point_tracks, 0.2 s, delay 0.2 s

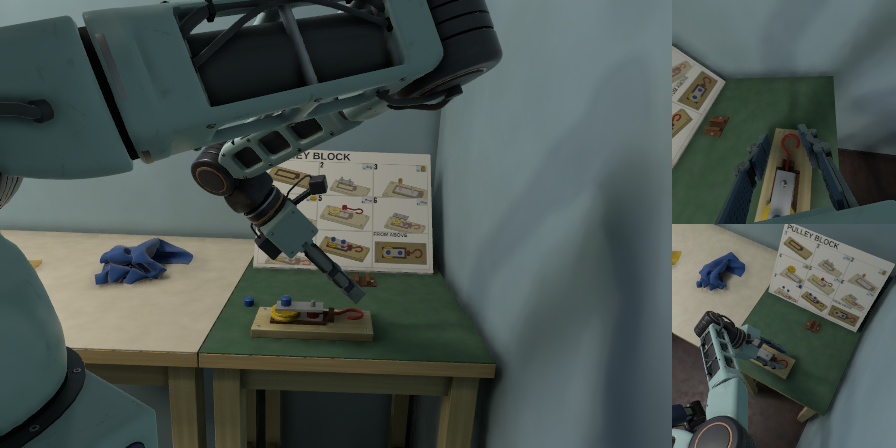R 16 100 732, 62 65 43, 36 25 -90, 50. Base. Camera 364, 4 -97 -25
0: (297.1, 236.8, 0.680)
1: (336.7, 275.0, 0.763)
2: (352.5, 290.6, 0.701)
base: (0.000, 0.000, 0.000)

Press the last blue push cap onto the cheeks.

0: (261.7, 228.9, 0.682)
1: (297.0, 266.6, 0.774)
2: (315.6, 277.9, 0.725)
